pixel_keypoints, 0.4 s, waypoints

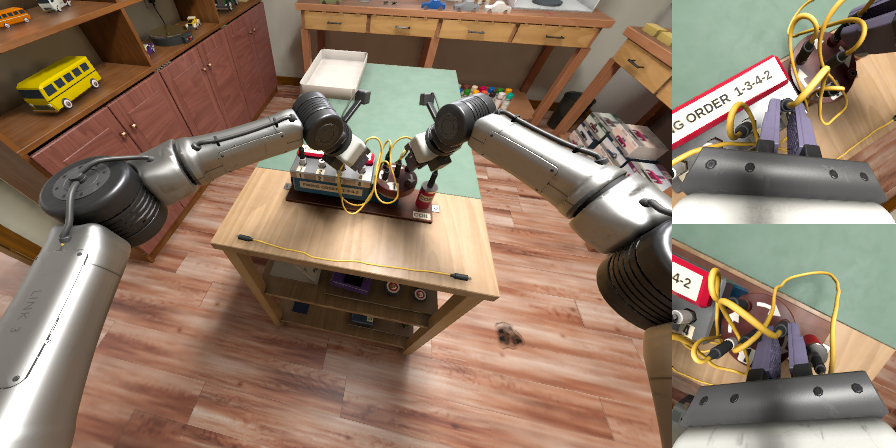R 192 -152 601, -19 17 97, 92 -32 23, 12. L 51 -150 580, 49 16 86, 63 61 -47, 12. Camera 531, 0 -60 -80

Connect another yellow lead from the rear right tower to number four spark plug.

R605380527572418524579415519 L495380527522418529517411518
